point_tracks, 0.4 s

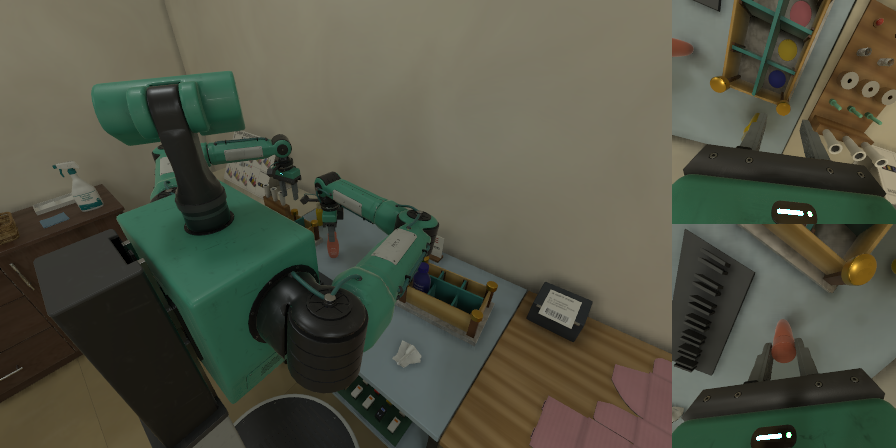R -13 41 1122, 6 82 56, 6 -57 82, 32. L -186 -117 1244, 7 82 57, -83 -27 49, 49. Base. Camera 772, -6 -82 -56
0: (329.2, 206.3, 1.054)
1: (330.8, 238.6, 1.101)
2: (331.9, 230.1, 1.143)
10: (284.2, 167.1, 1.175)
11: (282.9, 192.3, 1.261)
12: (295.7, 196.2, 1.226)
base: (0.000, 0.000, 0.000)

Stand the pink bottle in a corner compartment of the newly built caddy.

0: (327.3, 184.7, 1.007)
1: (329.4, 216.8, 1.067)
2: (329.9, 213.6, 1.083)
10: (284.3, 167.0, 1.175)
11: (283.0, 192.2, 1.261)
12: (295.8, 196.1, 1.227)
